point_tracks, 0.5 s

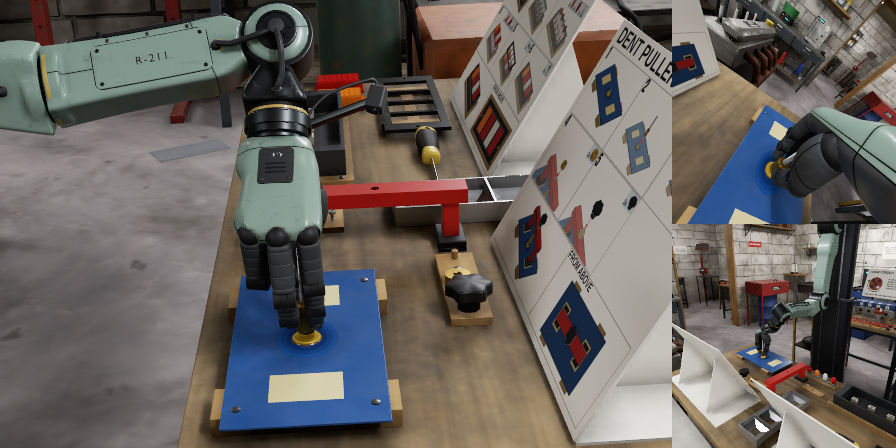R -32 80 1023, 6 92 39, -6 40 -92, 10, tips 20 39 148, 32 68 150, 8 68 150, -13 52 67. Camera 534, -5 -92 -39
0: (292.7, 190.6, 0.976)
1: (303.6, 297.6, 1.037)
2: (300.8, 312.0, 1.009)
3: (0.020, 0.039, 0.148)
4: (0.032, 0.068, 0.150)
5: (0.008, 0.068, 0.150)
6: (-0.013, 0.052, 0.067)

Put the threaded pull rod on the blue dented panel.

0: (293.7, 190.6, 0.977)
1: (301.3, 297.1, 1.039)
2: (301.9, 313.1, 1.008)
3: (0.020, 0.037, 0.149)
4: (0.032, 0.070, 0.150)
5: (0.008, 0.070, 0.150)
